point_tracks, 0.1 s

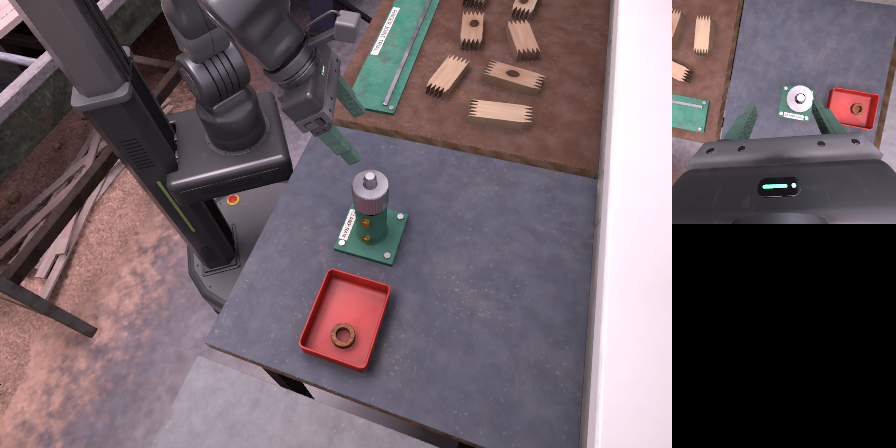R 25 -132 601, 57 47 68, -9 85 -51, 80. Camera 674, -9 -53 -85
0: (299.7, 69.8, 0.520)
1: (354.8, 105.3, 0.627)
2: (349.7, 157.5, 0.575)

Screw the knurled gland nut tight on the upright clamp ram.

0: (276.8, 54.9, 0.524)
1: (344.6, 87.2, 0.621)
2: (338.5, 138.4, 0.571)
